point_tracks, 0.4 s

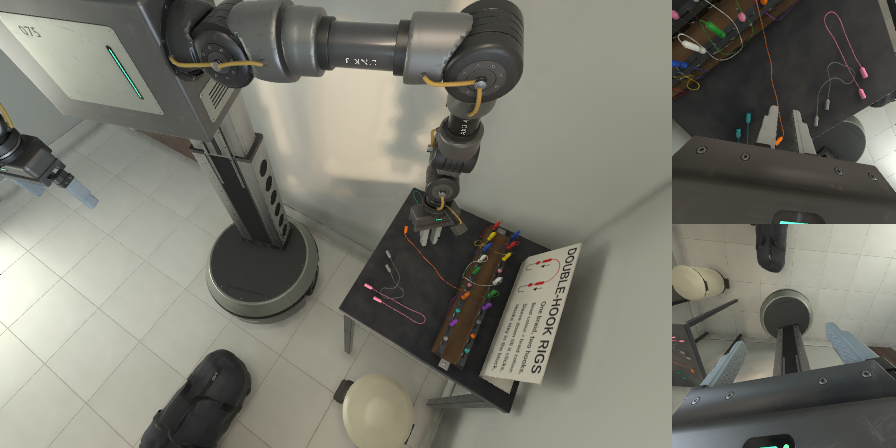R -519 -55 622, 3 49 87, -97 -21 15, 110. L 249 42 881, 6 66 75, -98 18 -8, 18. Base. Camera 1689, -3 -49 -87
0: (4.8, 150.8, 0.518)
1: (91.2, 200.8, 0.613)
2: (33.2, 187.6, 0.632)
10: (434.8, 207.5, 0.791)
11: (420.8, 239.9, 0.879)
12: (434.2, 237.3, 0.882)
base: (0.000, 0.000, 0.000)

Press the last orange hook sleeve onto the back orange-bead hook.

0: (4.9, 150.9, 0.518)
1: (91.3, 200.9, 0.613)
2: (33.4, 187.7, 0.632)
10: (428.1, 202.5, 0.803)
11: (411.1, 224.7, 0.910)
12: (424.7, 224.6, 0.910)
